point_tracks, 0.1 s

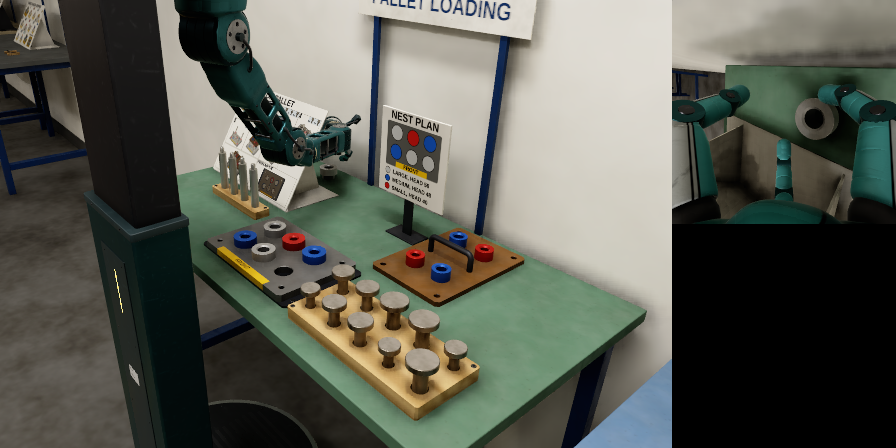R -26 -231 1818, -12 31 94, 10 95 -30, 81, tips 0 -49 153, 42 24 153, -42 24 152. Base. Camera 1511, 1 -90 -45
0: (331.2, 132.6, 1.704)
1: (325.4, 135.5, 1.833)
2: (328.4, 164.5, 1.803)
3: (0.000, -0.049, 0.153)
4: (0.042, 0.024, 0.153)
5: (-0.042, 0.024, 0.152)
base: (0.000, 0.000, 0.000)

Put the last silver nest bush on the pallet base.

0: (331.3, 134.0, 1.705)
1: (325.6, 136.9, 1.833)
2: (328.5, 165.8, 1.804)
